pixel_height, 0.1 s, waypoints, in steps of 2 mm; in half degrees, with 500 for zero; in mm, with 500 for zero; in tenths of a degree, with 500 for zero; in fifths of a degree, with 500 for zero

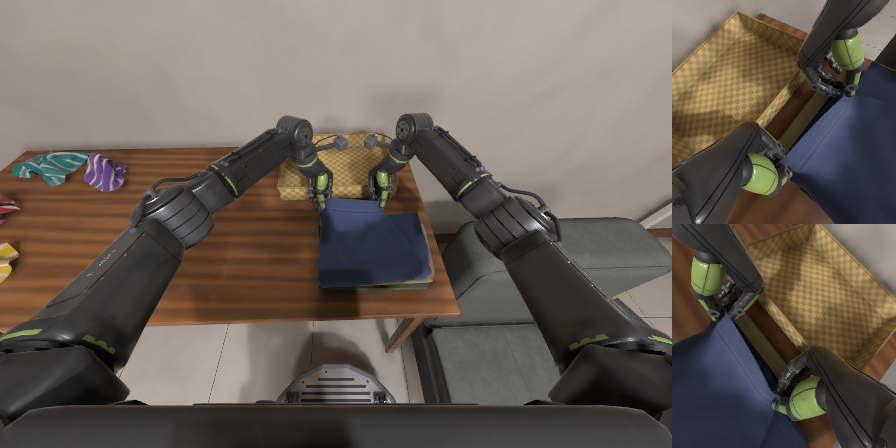R 121 512 480, 0 86 -52, -40 47 78, 1, tips 13 30 126, 20 46 118, 5 45 113, -13 57 122, -28 49 109. L -31 511 468, 5 86 -52, -34 -47 -81, 0, tips 13 -40 123, 22 -50 126, 3 -49 127, -13 -47 121, -28 -49 109. Base. Head 0 52. Camera 1351, 0 79 61, 100 0 0

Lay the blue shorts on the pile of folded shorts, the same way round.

R377201419500500500516t502495498i501527508m499524512r500509499l499516500 L324204420502500499500t507465480i496524487m502512492r500498500l500498500 B500500500 E501500
